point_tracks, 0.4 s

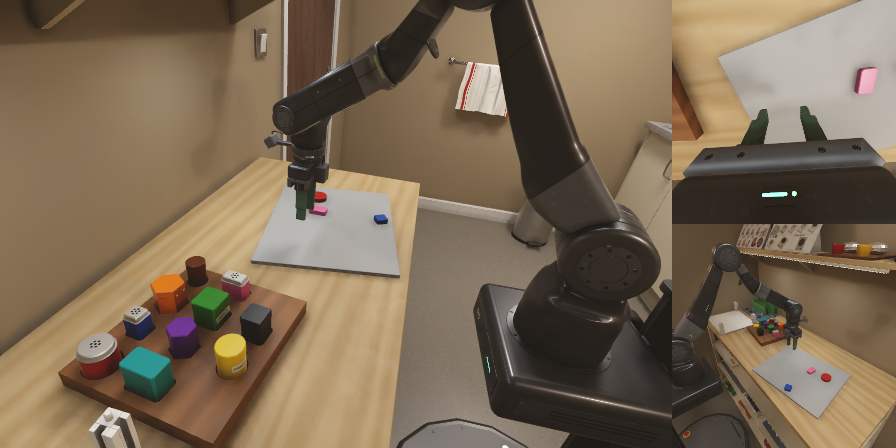R -70 -34 845, -8 87 49, 28 -46 84, 46. Camera 497, 8 -86 -50
0: (306.6, 158.1, 0.786)
1: (299.3, 214.4, 0.817)
2: (309.4, 202.3, 0.873)

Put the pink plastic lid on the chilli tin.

0: (316.2, 149.0, 0.878)
1: (309.7, 200.0, 0.909)
2: (317.7, 189.8, 0.965)
